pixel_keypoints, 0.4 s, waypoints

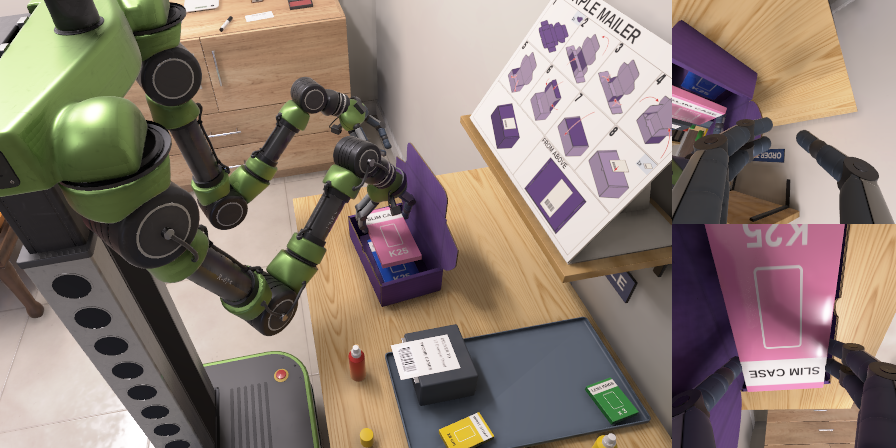R 116 -11 1220, 2 63 78, -96 23 -16, 86, tips 0 -52 145, 12 51 146, -12 51 146. L 120 -195 1324, 67 72 18, 50 -62 60, 26, tips 0 22 145, 12 -21 147, -12 -21 146. Base. Camera 945, -8 -73 -68

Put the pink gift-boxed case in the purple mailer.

R554463527568505524533518526t500512500i500489500m500490500 L514334500t500499500i500500500m500501500 B500500500
